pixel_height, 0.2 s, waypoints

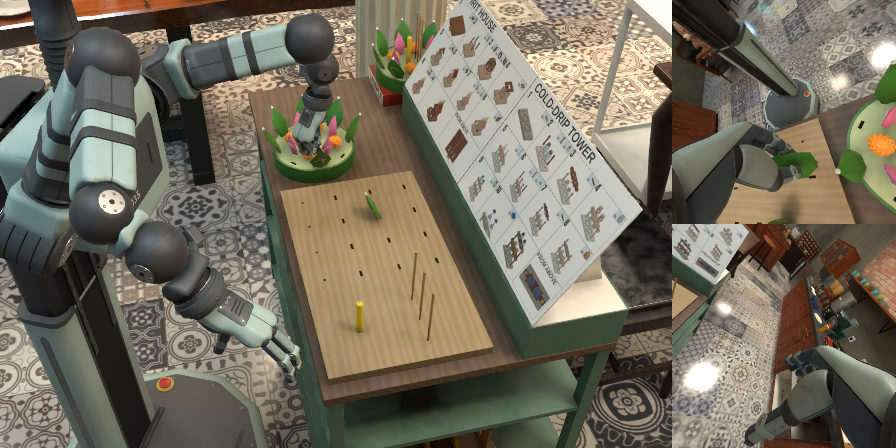R -116 776 589, 0 100 0, 97 0 -24, 81, tips 13 -10 103, 18 89 104, 3 90 105, -11 90 102. L -69 1050 1384, 28 92 27, 67 -39 63, 7, tips 13 -29 105, 20 -48 106, 5 -49 106, -8 -34 53. Base. Camera 1214, -1 68 73, 100 2 0

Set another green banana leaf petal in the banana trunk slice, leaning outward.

R255354438500500500500 L299138154499486501493t501497499i500502499m500501500r500500500 B500500500
